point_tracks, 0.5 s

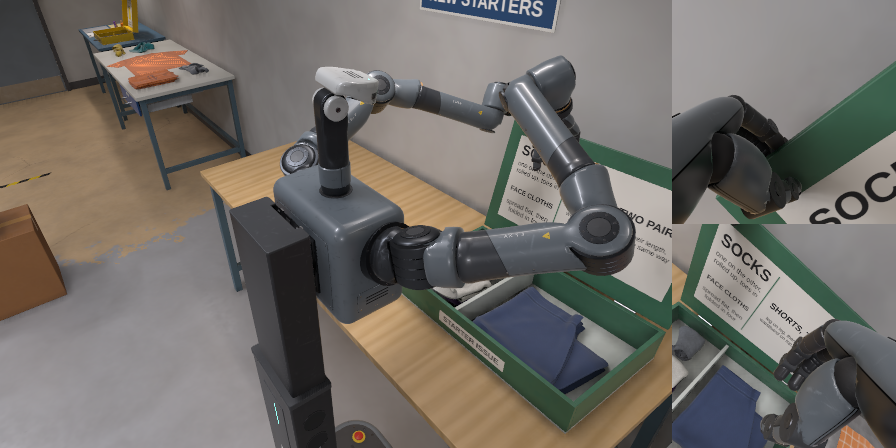R 475 -140 1069, -9 88 47, 81 -21 55, 36, tips 17 21 123, 26 73 125, 6 73 125, -15 74 121. L 609 -290 1445, 37 63 68, -75 63 -18, 11, tips 17 -34 123, 25 -60 124, 6 -61 124, -14 -61 121. Base. Camera 1076, -6 -83 -56
0: (560.2, 109.2, 1.012)
1: (536.4, 163.1, 1.053)
2: (550.3, 159.6, 1.084)
3: (0.017, 0.021, 0.123)
4: (0.026, 0.073, 0.125)
5: (0.006, 0.073, 0.125)
6: (-0.015, 0.074, 0.121)
10: (529.6, 97.2, 1.363)
11: (529.5, 131.9, 1.442)
12: (536.2, 126.0, 1.447)
13: (0.017, -0.034, 0.123)
14: (0.025, -0.060, 0.124)
15: (0.006, -0.061, 0.124)
16: (-0.014, -0.061, 0.121)
base: (0.000, 0.000, 0.000)

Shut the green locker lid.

0: (559.6, 108.9, 1.012)
1: (535.9, 163.0, 1.053)
2: (549.9, 159.4, 1.084)
3: (0.017, 0.021, 0.124)
5: (0.006, 0.074, 0.125)
6: (-0.015, 0.073, 0.120)
10: (521.9, 98.1, 1.346)
11: (523.5, 132.0, 1.426)
12: (527.9, 128.1, 1.429)
13: (0.018, -0.043, 0.120)
14: (0.024, -0.054, 0.122)
15: (0.006, -0.059, 0.123)
16: (-0.014, -0.058, 0.121)
